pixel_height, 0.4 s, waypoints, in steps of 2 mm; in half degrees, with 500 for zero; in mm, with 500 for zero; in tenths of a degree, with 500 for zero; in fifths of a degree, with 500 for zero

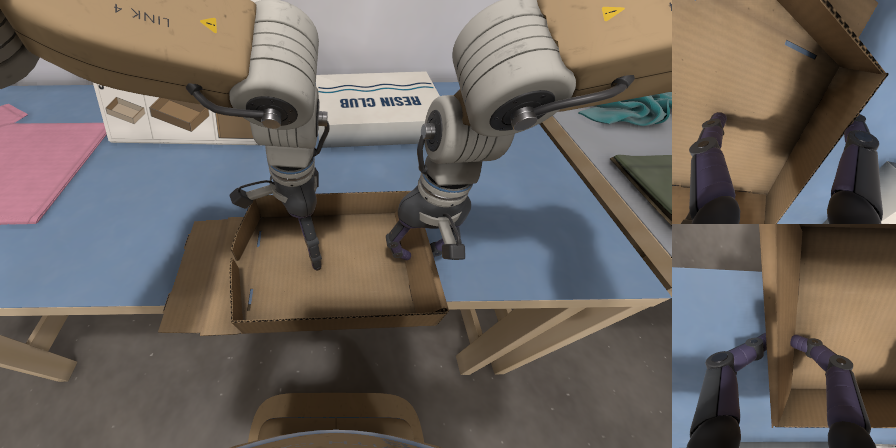R 131 408 256, 0 100 0, -100 0 -2, 18, tips 0 -20 145, 0 14 144. L -67 411 313, -6 99 11, -45 -13 88, 126, tips 0 74 146, 0 -77 145. Base. Head 0 52. Camera 1235, 0 79 62, 100 0 0

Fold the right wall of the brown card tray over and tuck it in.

R413255410500500500486t500511497i500494500 L297228408505500503494t500500501i500529507 B500500500
